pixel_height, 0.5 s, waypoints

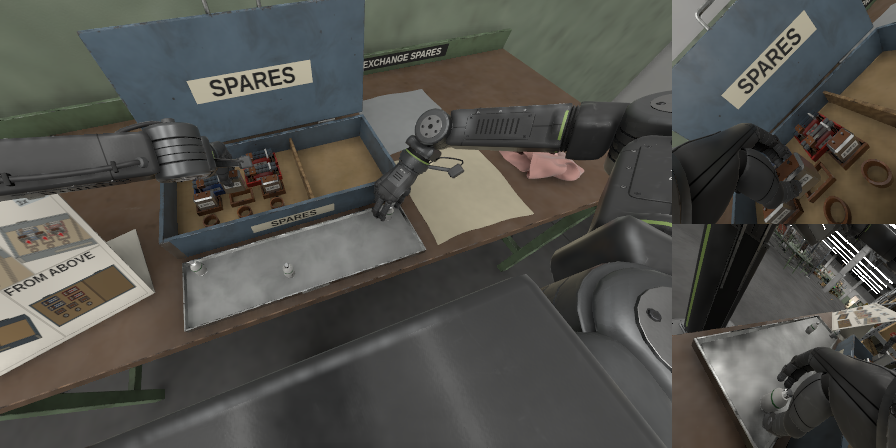R 129 502 351, -1 100 0, -79 -1 -61, 40, tips 13 13 105, 20 66 105, 6 65 105, -8 34 56, -18 33 49. L -230 409 372, -2 100 8, 25 8 -96, 20, tips 14 -23 104, 20 -55 105, 5 -55 105, -9 -36 47, -18 -35 42. Base. Head -20 58. Camera 539, 0 85 53, 100 0 0

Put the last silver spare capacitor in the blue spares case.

R388210034t500500500i500500500m500500500r500500500l500500500 L231176105500491500485t502480493i499510497m500510496r500500500l500500500 B500500500
